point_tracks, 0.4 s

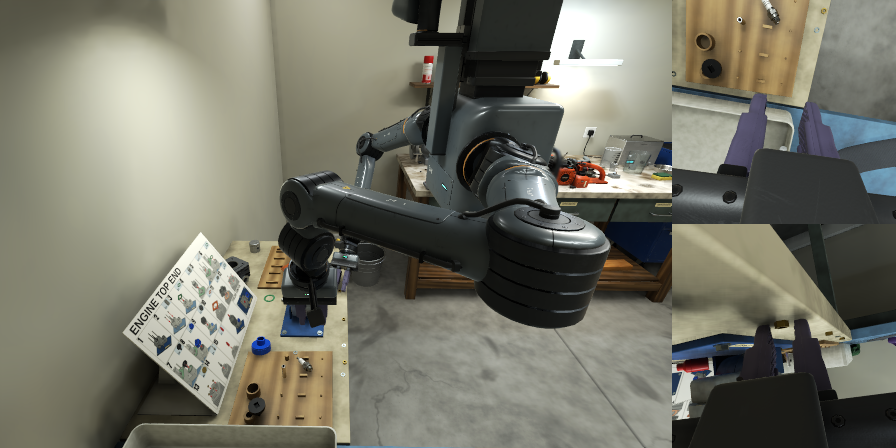R 13 227 1196, -23 91 -36, 96 14 -26, 18. L -46 183 664, 0 74 67, 100 1 -1, 30. Base. Camera 772, 0 -89 -46
0: (346.0, 254.9, 1.239)
1: (333.6, 285.4, 1.201)
2: (343.9, 287.4, 1.191)
10: (308.7, 276.9, 0.583)
11: (324.3, 315.1, 0.664)
12: (299.4, 314.8, 0.664)
base: (0.000, 0.000, 0.000)

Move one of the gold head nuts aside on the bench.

0: (345.5, 249.9, 1.232)
1: (331.7, 280.4, 1.199)
2: (345.1, 282.7, 1.183)
10: (308.8, 276.9, 0.583)
11: (324.3, 315.0, 0.664)
12: (299.4, 314.8, 0.664)
